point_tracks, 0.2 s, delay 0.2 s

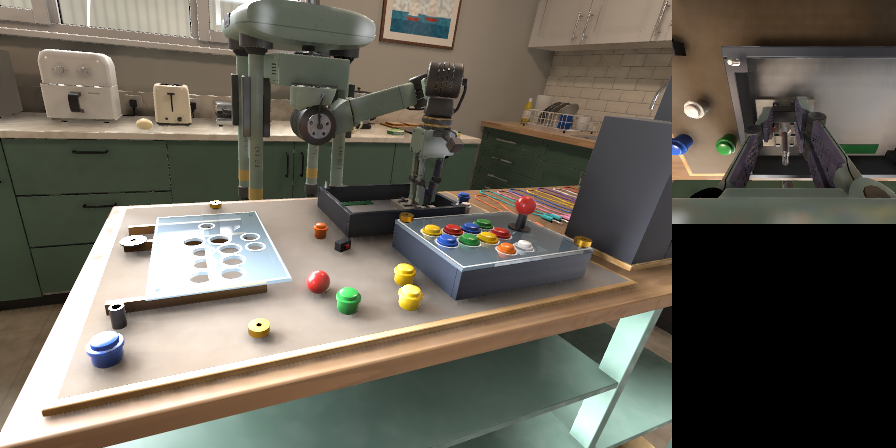R 204 -70 840, -8 93 37, -93 7 -36, 27. Base. Camera 305, 8 -92 -38
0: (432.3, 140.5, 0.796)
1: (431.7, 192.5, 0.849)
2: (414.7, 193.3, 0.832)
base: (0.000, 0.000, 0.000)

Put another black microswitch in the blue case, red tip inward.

0: (431.6, 144.6, 0.799)
1: (429.3, 196.2, 0.851)
2: (415.9, 196.9, 0.837)
